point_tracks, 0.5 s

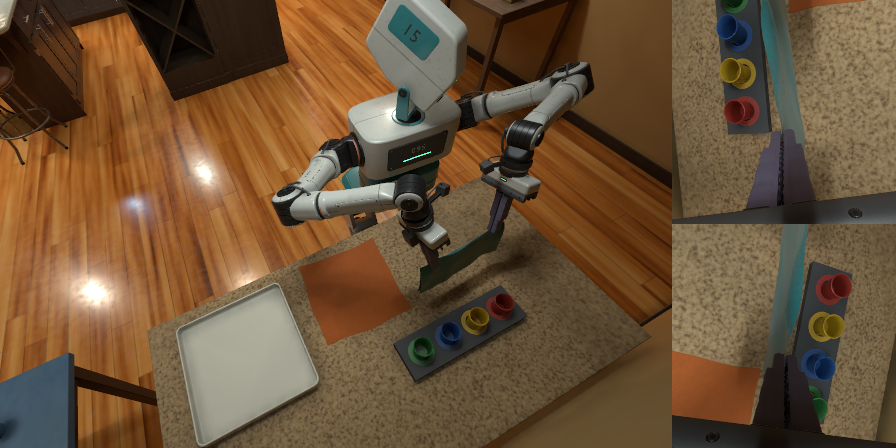R 251 97 857, 38 62 68, 45 52 -73, 2. L 430 8 900, 2 81 59, -45 -52 72, 2. Base. Camera 995, -8 -58 -81
0: (423.0, 232.7, 0.775)
1: (429.6, 258.2, 0.865)
2: (435.2, 263.3, 0.849)
10: (506.0, 187.3, 0.829)
11: (490.2, 223.7, 0.908)
12: (496.7, 228.0, 0.892)
base: (0.000, 0.000, 0.000)

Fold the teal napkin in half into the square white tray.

0: (423.0, 232.2, 0.775)
1: (429.4, 257.6, 0.866)
2: (435.5, 263.2, 0.848)
10: (506.0, 187.1, 0.830)
11: (489.8, 223.3, 0.910)
12: (497.2, 228.1, 0.891)
